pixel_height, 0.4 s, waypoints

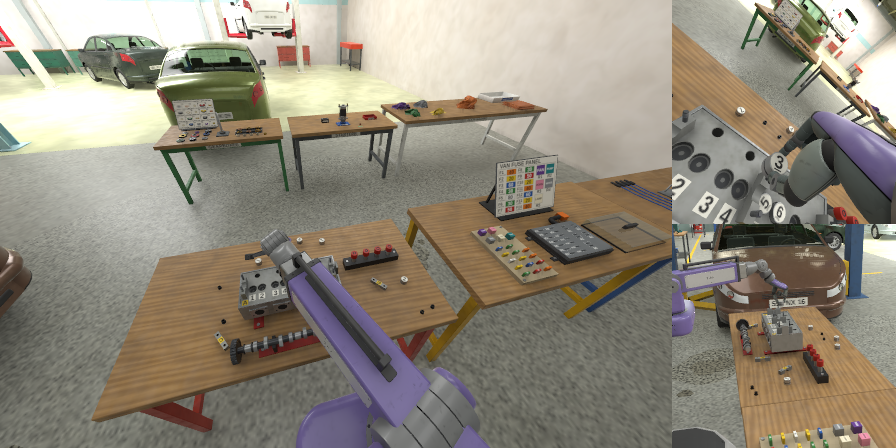R -215 669 548, 0 100 0, -24 0 97, 8, tips 15 26 121, 15 65 123, 7 32 71, -8 29 64, -17 31 56. Base. Camera 905, 0 66 75, 100 0 0

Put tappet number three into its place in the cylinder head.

R272275170499500500492t504530487i506468488m500500500r500500499l501500501 B500500500
